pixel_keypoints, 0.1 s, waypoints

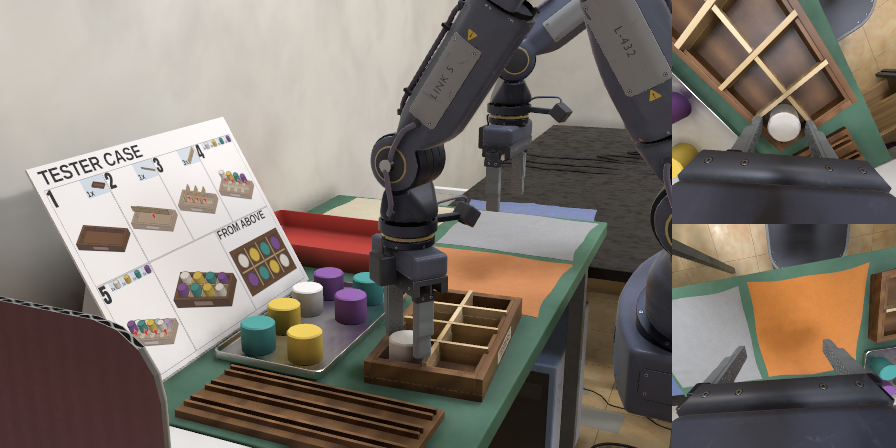R 281 -47 1352, 2 96 28, -50 25 -83, 110. L 89 139 1010, 2 96 28, 40 25 -88, 61. Base. Camera 472, -2 -96 -28

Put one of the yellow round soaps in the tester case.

R670349500680443500654470500 L568493492584650492553616492 B501500500
